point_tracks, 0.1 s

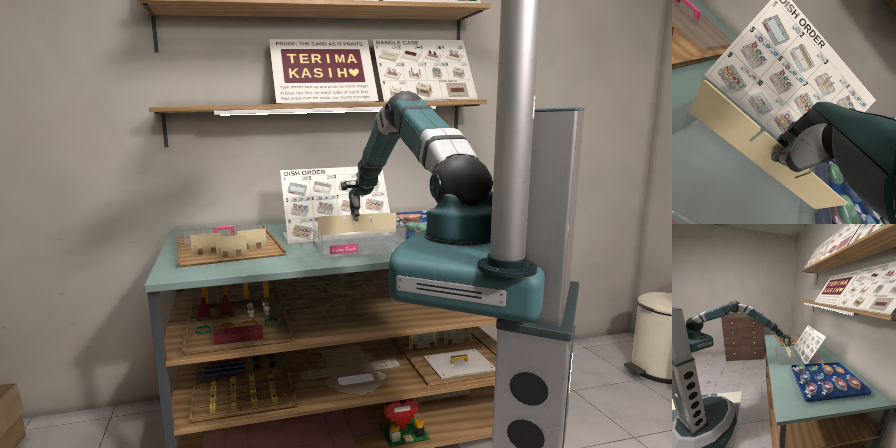R 70 -25 1713, 0 94 33, -21 -33 92, 0, tips 15 41 124, 20 52 125, 5 53 125. Base. Camera 466, -3 -98 -22
0: (355.2, 183.2, 1.673)
1: (355.3, 216.8, 1.704)
2: (353.9, 215.0, 1.722)
3: (0.015, 0.041, 0.124)
4: (0.020, 0.052, 0.125)
5: (0.005, 0.053, 0.125)
base: (0.000, 0.000, 0.000)

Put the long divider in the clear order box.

0: (355.0, 184.5, 1.674)
1: (355.1, 218.1, 1.705)
2: (353.7, 216.3, 1.723)
3: (0.018, 0.068, 0.110)
4: (0.019, 0.033, 0.116)
5: (0.005, 0.043, 0.120)
